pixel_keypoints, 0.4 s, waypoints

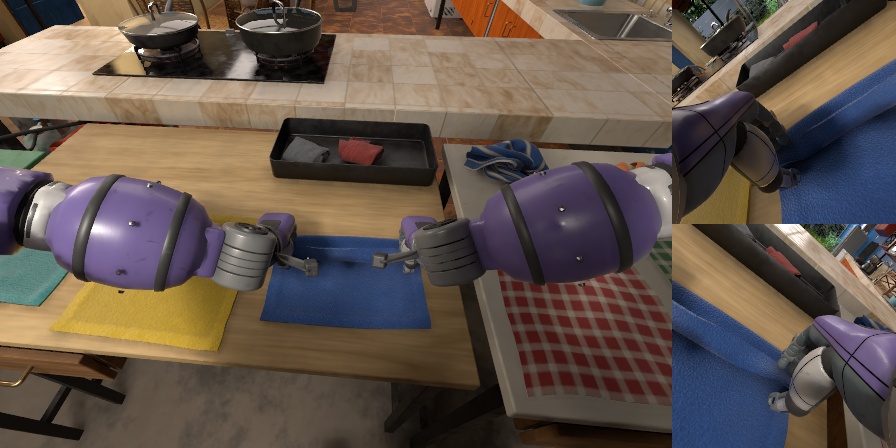R 138 65 577, 3 60 80, 9 -80 59, 32, tips 15 23 124, 21 70 125, 4 70 125, -12 70 122. L -94 57 583, 1 54 84, -3 84 -54, 33, tips 15 -23 124, 21 -70 125, 4 -71 125, -12 -71 122. Base. Head 0 49. Camera 1305, 0 -66 -75

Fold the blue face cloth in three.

R583493497571571488568532498t500499500i500500500m500500500r500500500 L441488502449565488453526499t500500500i500500500m500499500r500500500 B500500500
